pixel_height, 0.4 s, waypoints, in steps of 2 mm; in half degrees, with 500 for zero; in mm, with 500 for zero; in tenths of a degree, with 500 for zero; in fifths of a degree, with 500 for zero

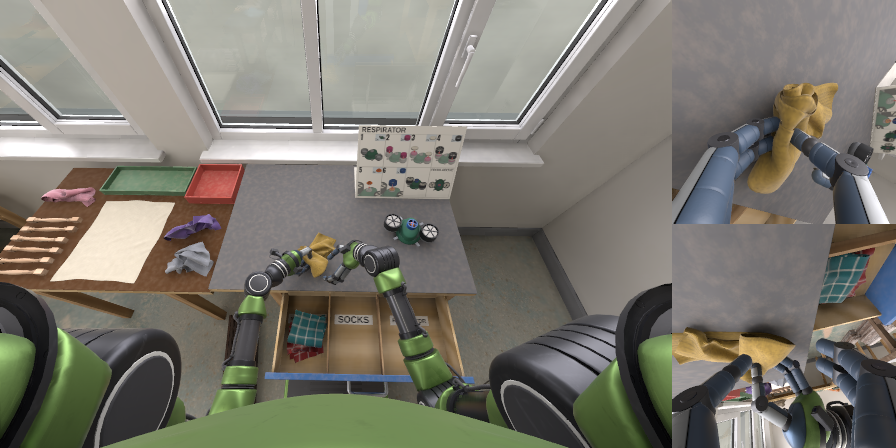R -20 774 319, -65 75 -7, -6 -14 -99, 70, tips 0 -44 146, 12 43 147, -12 43 147. L -103 804 361, 37 81 46, 50 -59 63, 10, tips 0 13 144, 12 -12 148, -12 -15 146. Base. Head 0 57. Camera 1601, 0 84 54, 100 0 0

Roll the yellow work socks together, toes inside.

R331266415500500500501t500500500i500500500m500500500 L303262403472497522491t500485494i500516493m500510496 B500500500
